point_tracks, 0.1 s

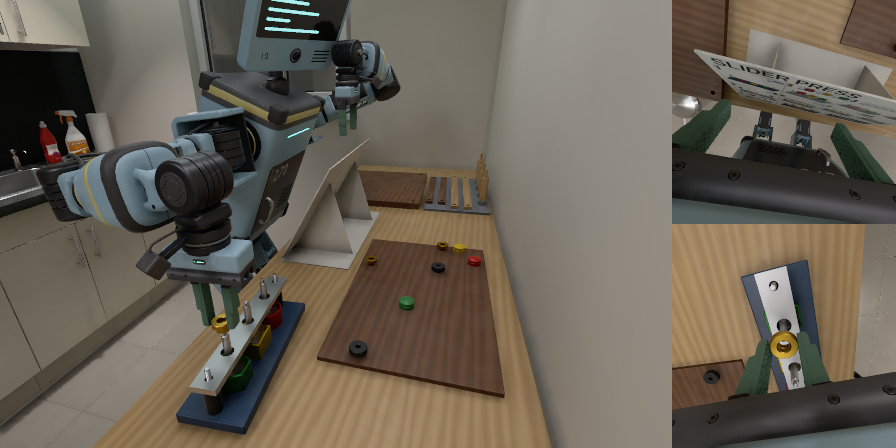R -171 138 536, 3 92 39, -98 -6 21, 29. L 38 -293 1106, 3 92 39, -29 38 -88, 110. Base. Camera 478, -3 -92 -39
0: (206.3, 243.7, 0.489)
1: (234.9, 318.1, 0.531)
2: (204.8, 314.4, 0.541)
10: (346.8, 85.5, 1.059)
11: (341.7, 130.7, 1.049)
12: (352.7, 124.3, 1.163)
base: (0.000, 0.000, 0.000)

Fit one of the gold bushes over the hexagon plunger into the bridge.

0: (207.3, 248.4, 0.492)
1: (234.0, 322.0, 0.534)
2: (207.5, 318.7, 0.543)
10: (346.8, 85.5, 1.060)
11: (341.7, 130.7, 1.049)
12: (352.7, 124.3, 1.164)
